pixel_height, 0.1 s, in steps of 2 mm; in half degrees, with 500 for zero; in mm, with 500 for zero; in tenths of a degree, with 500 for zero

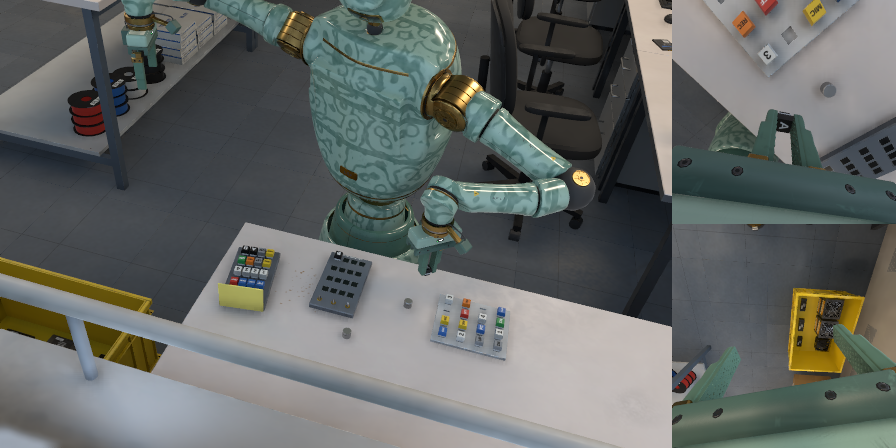R -418 763 1439, 0 100 0, 1 0 -100, 110. L 279 1003 1041, 1 100 0, -93 1 -37, 17. Base. Camera 1817, 4 65 76, 100 -7 0

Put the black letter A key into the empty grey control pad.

R147072527500500500500 L414262408501483501483 B500500500
